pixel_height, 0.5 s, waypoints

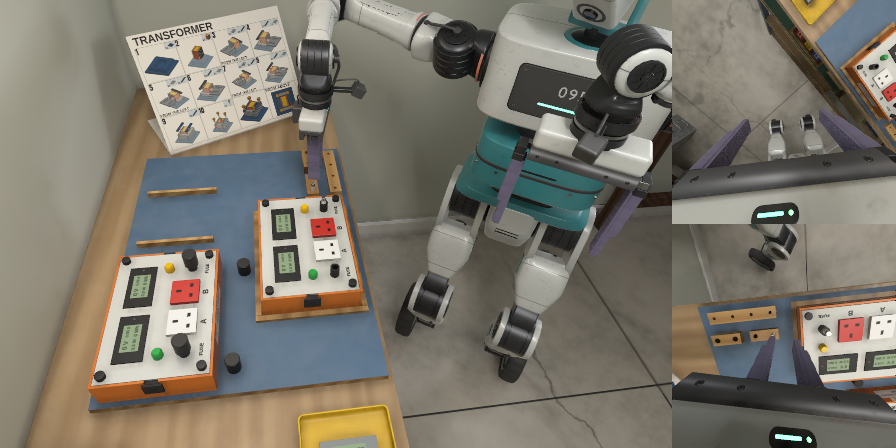R -23 651 805, 0 100 0, -12 0 -99, 32. L 327 477 465, 0 100 0, -90 0 45, 128. Base. Camera 771, 3 72 70, 100 -4 0

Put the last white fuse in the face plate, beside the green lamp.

R311173078501500500500 L545227293500500500500 B501500500
